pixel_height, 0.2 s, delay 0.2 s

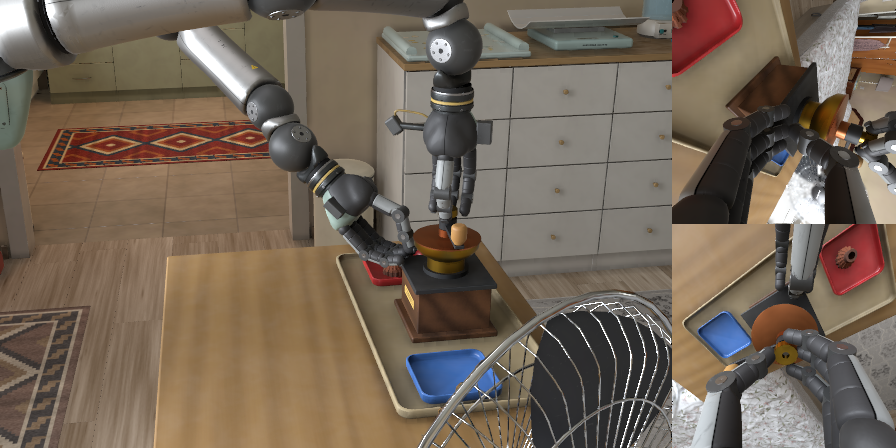R 158 472 1225, 0 100 0, 30 0 95, 21, tips 0 -18 145, 23 8 144, 0 21 148, -23 8 144. L 96 560 1268, 71 61 -35, 54 -80 -27, 0, tips 0 14 144, 23 -3 146, 0 0 143, -23 -2 146. Base. Camera 663, 0 38 93, 100 1 0

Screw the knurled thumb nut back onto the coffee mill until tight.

R448207189500555500485t500516493i500498499m500480494r500498499 L401255093500500501503t500496498i500500500m500489504r500500500 B500500500
